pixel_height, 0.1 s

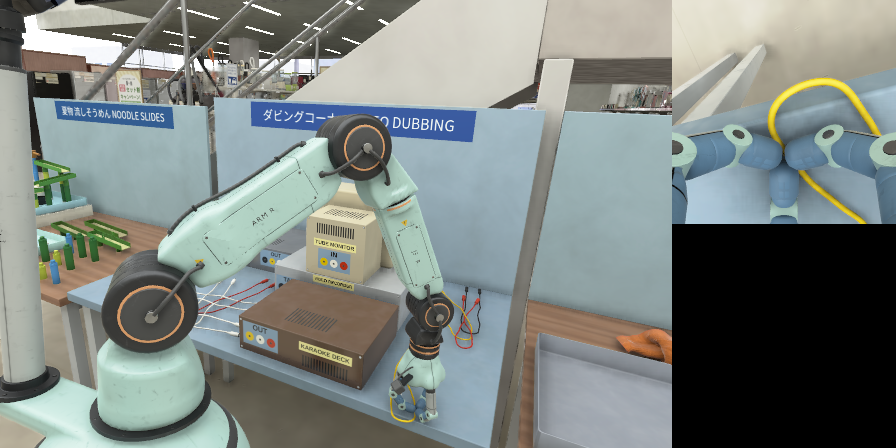R 193 622 695, 0 100 -1, -32 0 95, 3, tips 0 -9 133, 8 4 133, -8 5 133. Base. Camera 622, 1 29 96, 100 -4 0

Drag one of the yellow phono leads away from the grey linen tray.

R415412000500500500498t500505500i495497500m505497500 B500500500
